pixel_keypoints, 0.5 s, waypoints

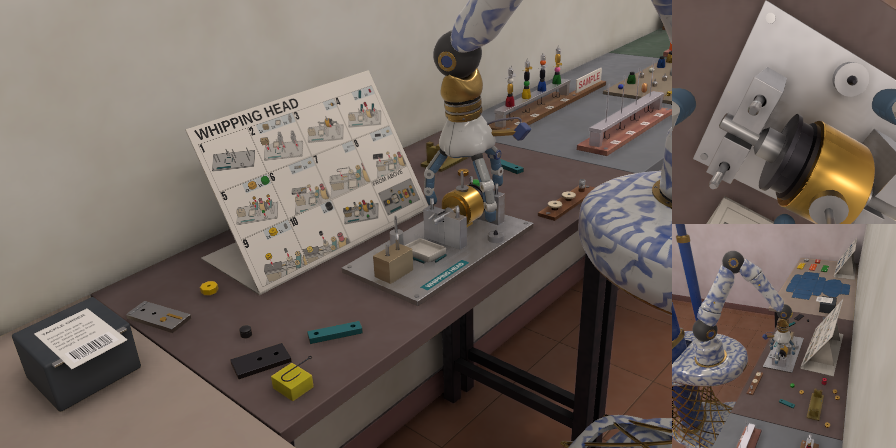R 237 -48 1202, 19 86 47, -72 45 -54, 126, tips 0 -71 147, 61 36 147, -61 36 146. Base. Camera 581, -9 -89 -45

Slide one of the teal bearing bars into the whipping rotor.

R617337437653411443595469436t500500500i500500500m500500500 B500500500
